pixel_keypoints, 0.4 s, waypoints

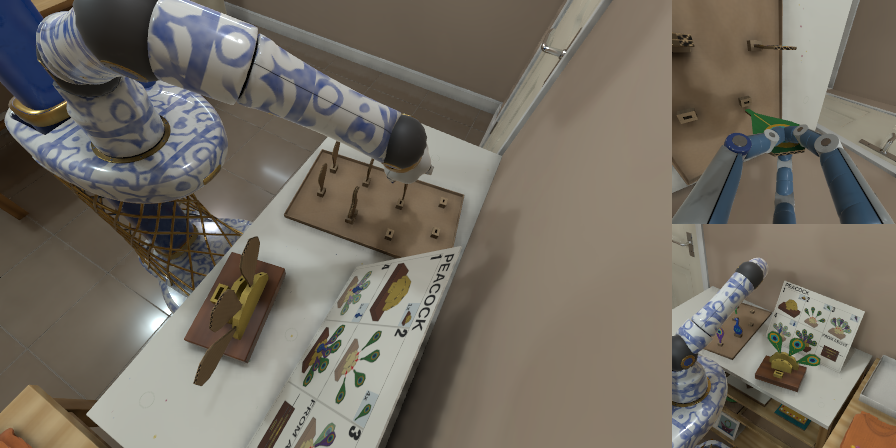R 159 -126 675, 28 -4 96, 72 -65 -24, 0, tips 0 -5 145, 5 3 146, -9 6 145. Base. Camera 669, 4 -52 -85

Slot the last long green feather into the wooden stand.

R521370462528437446550404453t500530476i466480461m537478464 B500500500
